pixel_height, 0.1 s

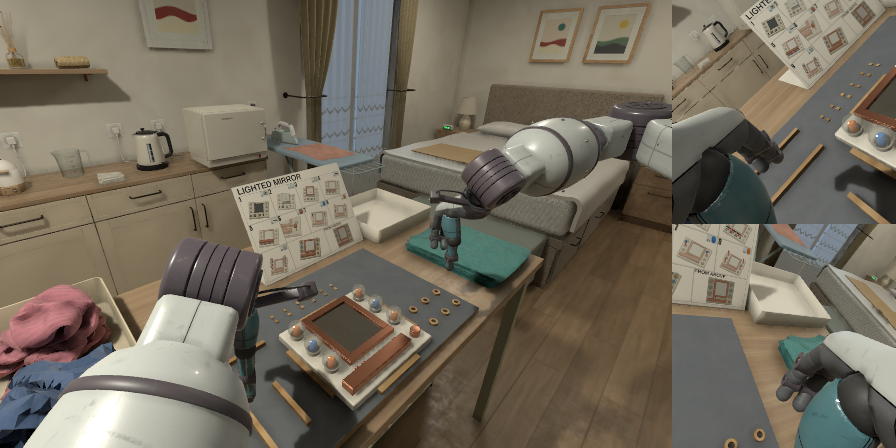R 267 407 696, 0 100 0, 3 0 100, 70, tips 21 13 154, 34 103 155, 9 103 155. L -146 427 395, 0 100 0, 40 0 -92, 119, tips 21 12 152, 30 -128 154, 6 -128 154. Base. Camera 599, 1 44 90, 100 -2 0

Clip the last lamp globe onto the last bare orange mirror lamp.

done
